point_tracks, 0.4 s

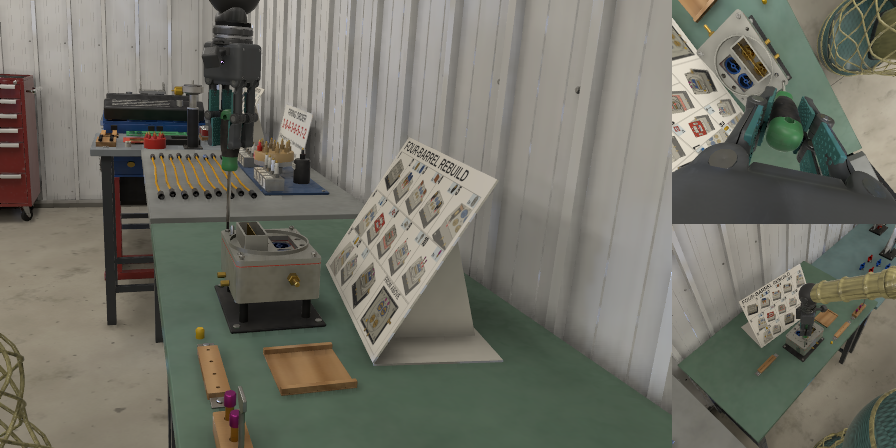R -174 -146 1064, -6 96 26, -83 -19 53, 31. Base. Camera 413, 6 -97 -26
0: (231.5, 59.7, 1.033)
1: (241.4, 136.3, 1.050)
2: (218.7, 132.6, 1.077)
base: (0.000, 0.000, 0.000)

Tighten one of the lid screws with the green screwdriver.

0: (232.1, 58.8, 1.034)
1: (234.7, 134.3, 1.059)
2: (225.3, 132.8, 1.069)
